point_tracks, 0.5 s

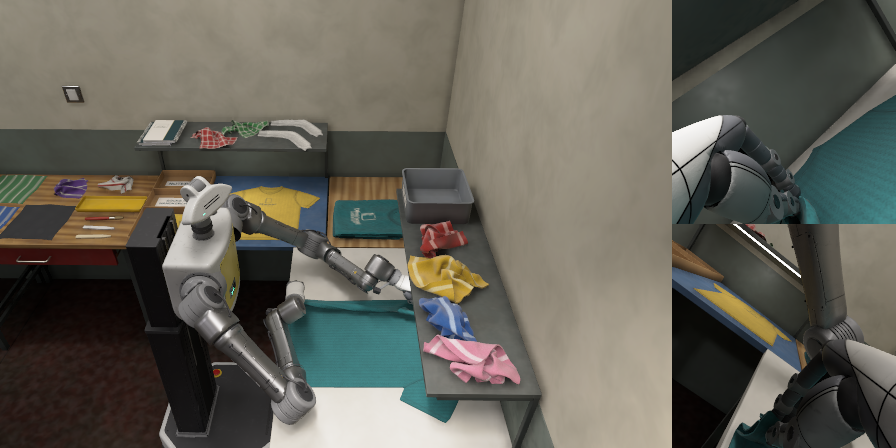R -161 289 1983, 1 46 89, 1 -89 46, 0, tips 17 40 135, 23 56 136, 9 57 137, -11 52 132. L 321 315 1910, 40 81 43, -85 14 51, 0, tips 18 -45 135, 24 -57 136, 6 -54 134, -11 -52 132. Base. Camera 1485, 0 -80 -61
0: (290.5, 287.1, 1.877)
1: (293.0, 300.5, 1.979)
2: (293.2, 295.5, 1.988)
3: (0.017, 0.040, 0.135)
4: (0.023, 0.056, 0.136)
5: (0.009, 0.057, 0.137)
6: (-0.011, 0.052, 0.132)
10: (410.8, 283.4, 1.858)
11: (419.0, 308.1, 1.915)
12: (424.1, 307.8, 1.905)
13: (0.018, -0.045, 0.135)
14: (0.024, -0.057, 0.136)
15: (0.006, -0.054, 0.134)
16: (-0.011, -0.052, 0.132)
base: (0.000, 0.000, 0.000)

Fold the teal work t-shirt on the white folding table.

0: (290.6, 295.5, 1.871)
1: (293.0, 306.7, 1.977)
2: (293.2, 301.6, 1.985)
3: (0.021, 0.074, 0.119)
4: (0.021, 0.037, 0.127)
5: (0.006, 0.042, 0.130)
10: (417.5, 300.3, 1.823)
11: (420.5, 324.5, 1.889)
12: (425.9, 325.0, 1.880)
13: (0.022, -0.079, 0.118)
14: (0.021, -0.036, 0.126)
15: (0.006, -0.046, 0.130)
